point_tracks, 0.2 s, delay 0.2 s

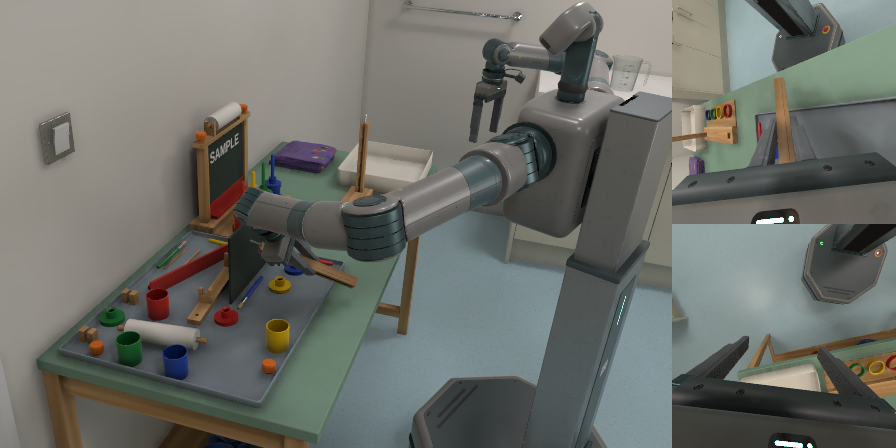R 472 -290 2110, -6 89 46, -62 33 -71, 128. L -60 97 1563, 42 50 76, -22 86 -45, 23. Base. Camera 1671, 6 -89 -46
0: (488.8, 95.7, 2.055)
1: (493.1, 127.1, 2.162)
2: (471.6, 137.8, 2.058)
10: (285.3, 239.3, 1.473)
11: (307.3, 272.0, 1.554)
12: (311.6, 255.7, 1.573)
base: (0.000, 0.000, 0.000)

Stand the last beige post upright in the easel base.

0: (488.8, 95.8, 2.055)
1: (493.1, 127.1, 2.163)
2: (471.5, 137.8, 2.058)
10: (295.3, 209.6, 1.556)
11: (317.2, 241.8, 1.633)
12: (323.4, 236.3, 1.634)
